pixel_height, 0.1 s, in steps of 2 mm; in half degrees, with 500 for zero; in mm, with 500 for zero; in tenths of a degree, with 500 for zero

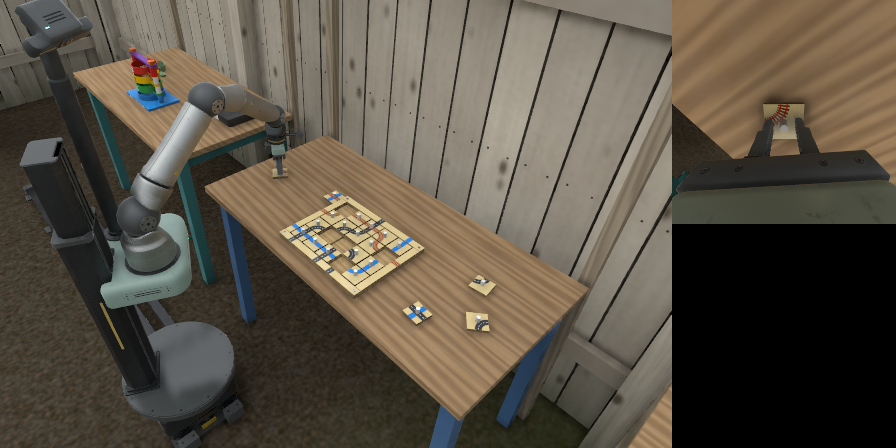R -220 1002 1531, 0 100 0, 19 0 -98, 31. Base. Camera 1809, 0 64 77, 100 0 0

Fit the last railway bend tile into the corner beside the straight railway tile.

R278168403500500500469 B500500500
